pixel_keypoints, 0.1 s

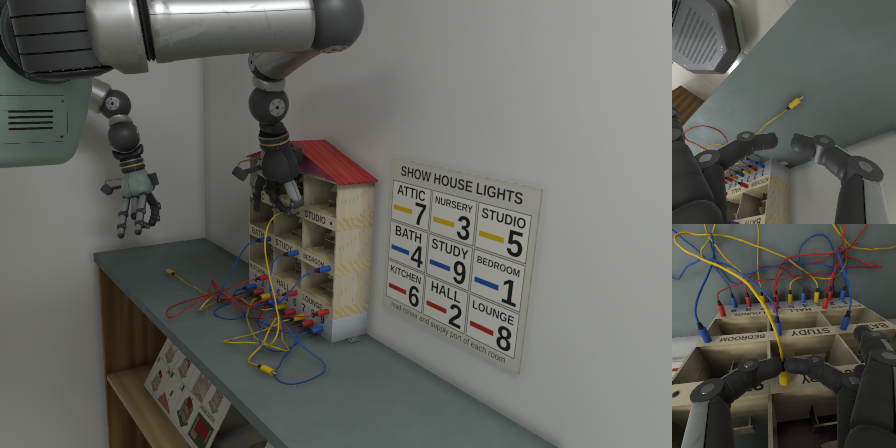R -105 -22 1260, 10 88 46, -61 -31 73, 1, tips 0 -11 129, 23 79 144, 0 8 131, -23 86 142. L -471 8 1542, 22 96 19, 17 -23 96, 12, tips 0 16 129, 23 -102 129, 0 -14 131, -23 -103 129. Base. Camera 542, 4 -97 -25

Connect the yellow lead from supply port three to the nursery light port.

R444401504454482506450480502t500504498i500500500m500495497r500504497 L303435501319501503312506498t500500500i500500500m500500500r500501500
